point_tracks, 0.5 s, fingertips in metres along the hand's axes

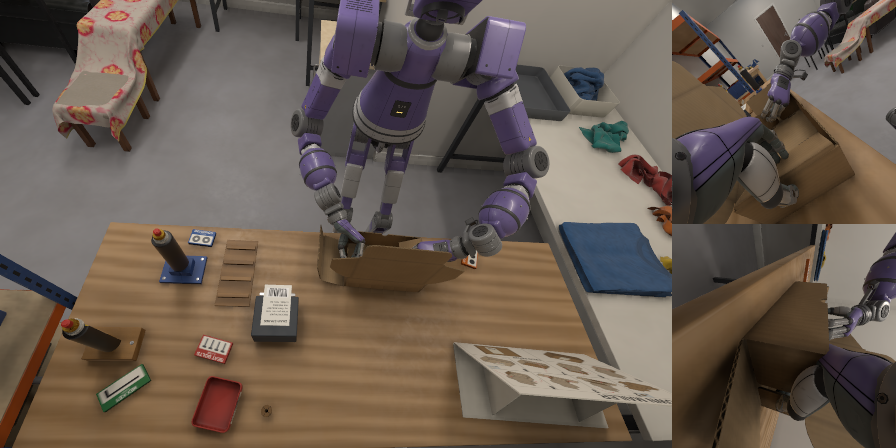R 37 126 989, -20 98 -6, 98 20 1, 0, tips 12 37 124, 20 48 124, 8 49 125, -12 51 121. L 261 118 994, -23 52 82, 97 14 18, 40, tips 15 -21 124, 21 -75 125, 4 -78 125, -12 -77 122. Base. Camera 937, 12 -53 -84
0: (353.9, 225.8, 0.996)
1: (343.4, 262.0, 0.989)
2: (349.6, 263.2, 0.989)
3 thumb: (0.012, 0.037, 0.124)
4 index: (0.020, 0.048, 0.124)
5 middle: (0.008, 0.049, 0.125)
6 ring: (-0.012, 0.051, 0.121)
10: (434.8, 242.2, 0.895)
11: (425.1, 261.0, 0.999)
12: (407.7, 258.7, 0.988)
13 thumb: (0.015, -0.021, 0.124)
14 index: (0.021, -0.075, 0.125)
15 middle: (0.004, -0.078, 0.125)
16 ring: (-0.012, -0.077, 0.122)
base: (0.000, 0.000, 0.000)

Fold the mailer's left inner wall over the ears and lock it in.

0: (353.1, 226.8, 1.008)
1: (342.9, 262.7, 0.998)
2: (348.9, 263.9, 0.998)
3 thumb: (0.020, 0.076, 0.103)
4 index: (0.019, 0.030, 0.114)
5 middle: (0.005, 0.039, 0.119)
6 ring: (-0.011, 0.045, 0.119)
10: (424.7, 237.9, 0.939)
11: (418.7, 264.6, 1.019)
12: (408.0, 263.7, 1.016)
13 thumb: (0.016, -0.038, 0.121)
14 index: (0.021, -0.066, 0.124)
15 middle: (0.004, -0.070, 0.124)
16 ring: (-0.012, -0.069, 0.122)
